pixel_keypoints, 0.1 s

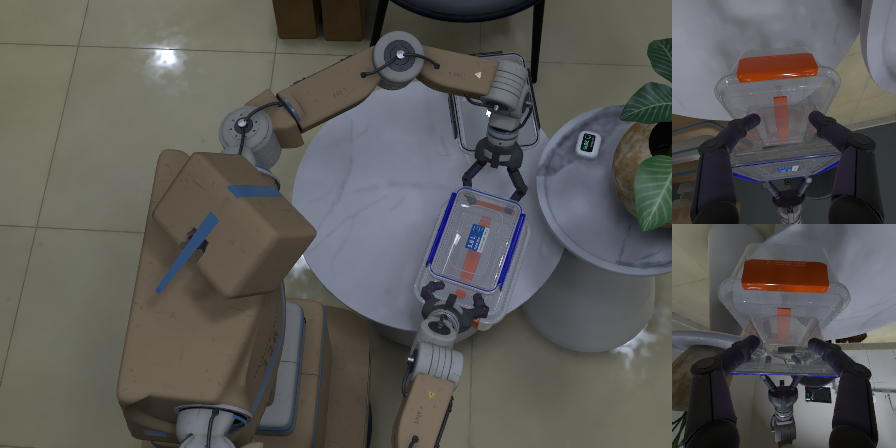R 233 131 1867, 29 -31 90, -93 -30 20, 56, tips 0 -37 146, 0 36 146. L 309 -43 1953, -5 81 59, 93 25 -27, 57, tips 0 37 147, 0 -36 147. Camera 1945, -6 -42 -91

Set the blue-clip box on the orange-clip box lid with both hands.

R608637502639608502603592502t500501500i500500500 L661393502672477501632461502t500500499i500500500
